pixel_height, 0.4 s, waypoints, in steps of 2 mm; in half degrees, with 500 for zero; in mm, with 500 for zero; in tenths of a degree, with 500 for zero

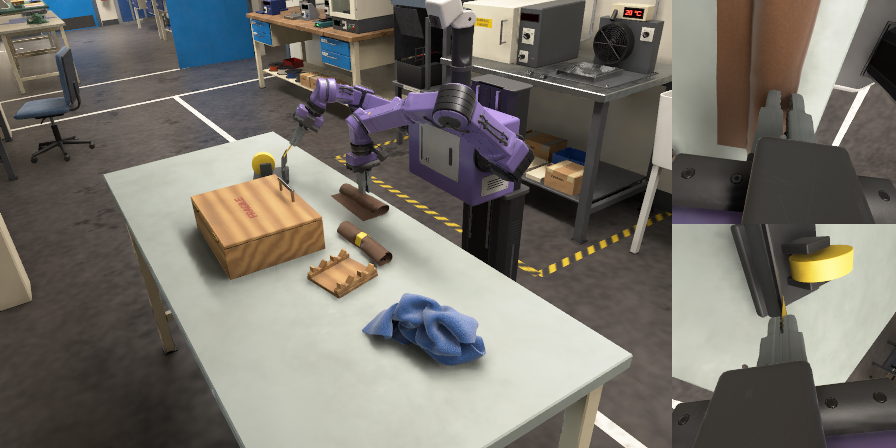R -195 642 1770, -60 79 -5, -79 -61 -7, 1. L 35 719 1513, 1 100 0, 87 0 50, 9. Base. Camera 1644, -4 48 87, 100 8 0

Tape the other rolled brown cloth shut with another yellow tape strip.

R293140501500500500499 L361189462500500500501 B500500500
